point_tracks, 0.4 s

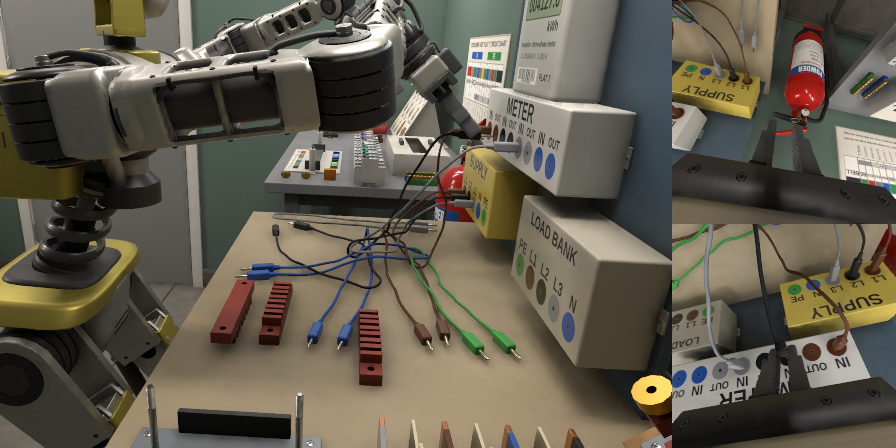R 202 -146 774, 67 71 21, 4 -32 95, 12. L 127 -283 1062, 61 76 24, 4 -32 95, 21. Base. Camera 334, 4 -95 -32
0: (418.0, 64.5, 0.748)
1: (470.9, 127.5, 0.759)
2: (466.5, 124.6, 0.789)
10: (361.7, 37.4, 1.033)
11: (395.3, 85.7, 1.081)
12: (396.8, 87.1, 1.042)
base: (0.000, 0.000, 0.000)

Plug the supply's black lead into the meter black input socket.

0: (420.5, 64.9, 0.748)
1: (472.8, 127.1, 0.764)
2: (469.8, 125.2, 0.784)
10: (361.7, 37.3, 1.033)
11: (395.3, 85.5, 1.081)
12: (396.8, 86.9, 1.042)
